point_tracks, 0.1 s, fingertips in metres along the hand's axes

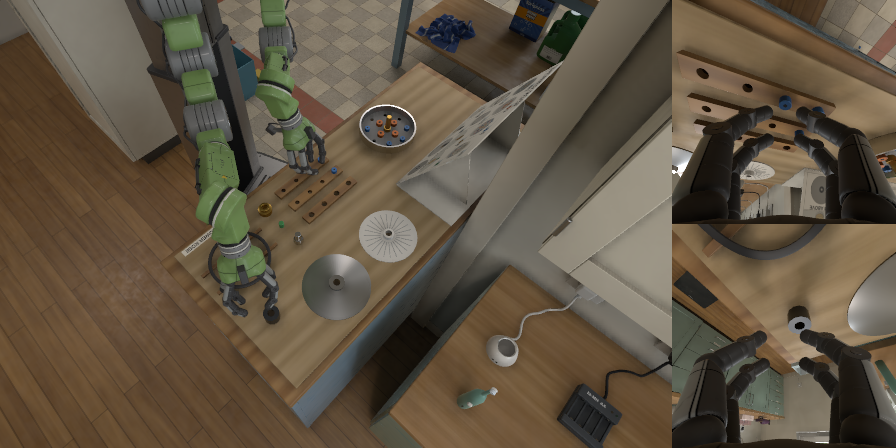R -176 168 884, 12 80 59, 95 -26 17, 36, tips 18 -26 146, 18 26 147, -18 26 147, -18 -26 147. L -65 -164 1125, 30 58 76, 40 -79 46, 25, tips 18 21 147, 18 -20 147, -18 -20 146, -18 20 147. Base. Camera 1835, 2 -49 -87
0: (239.4, 259.4, 0.813)
1: (240.7, 304.5, 0.879)
2: (266.2, 296.8, 0.889)
3 thumb: (0.018, -0.026, 0.146)
4 index: (0.018, 0.026, 0.147)
5 middle: (-0.018, 0.026, 0.147)
6 ring: (-0.018, -0.026, 0.147)
10: (295.3, 130.5, 1.034)
11: (315.0, 157.5, 1.135)
12: (308.0, 169.4, 1.114)
13 thumb: (0.018, 0.021, 0.147)
14 index: (0.018, -0.020, 0.147)
15 middle: (-0.018, -0.020, 0.146)
16 ring: (-0.018, 0.020, 0.147)
base: (0.000, 0.000, 0.000)

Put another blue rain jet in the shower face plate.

0: (239.3, 259.5, 0.813)
1: (240.7, 304.6, 0.879)
2: (266.2, 296.9, 0.889)
3 thumb: (0.018, -0.027, 0.146)
10: (295.5, 130.7, 1.035)
11: (315.0, 157.8, 1.136)
12: (308.0, 169.7, 1.115)
14 index: (0.018, -0.021, 0.147)
